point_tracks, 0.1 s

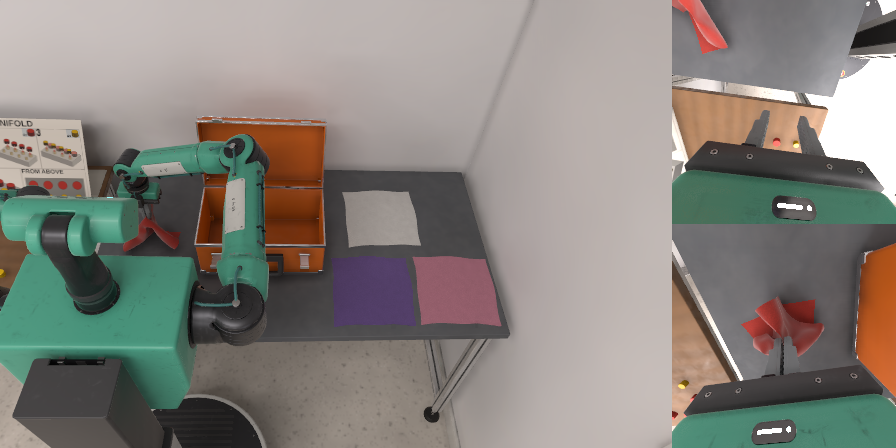R -583 -31 1528, -8 63 77, 100 4 7, 2. L -733 88 1336, -7 64 77, 2 77 -64, 42. Base. Camera 1329, 8 -64 -77
0: (137.0, 186.1, 1.436)
1: (142.2, 212.7, 1.528)
2: (149.6, 213.0, 1.529)
10: (46.2, 227.3, 1.244)
11: (59.1, 265.0, 1.316)
12: (66.7, 246.4, 1.356)
base: (0.000, 0.000, 0.000)

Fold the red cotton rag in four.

0: (136.2, 180.3, 1.419)
1: (141.9, 207.6, 1.511)
2: (148.6, 207.9, 1.512)
10: (46.1, 227.3, 1.244)
11: (59.1, 265.0, 1.316)
12: (66.7, 246.3, 1.356)
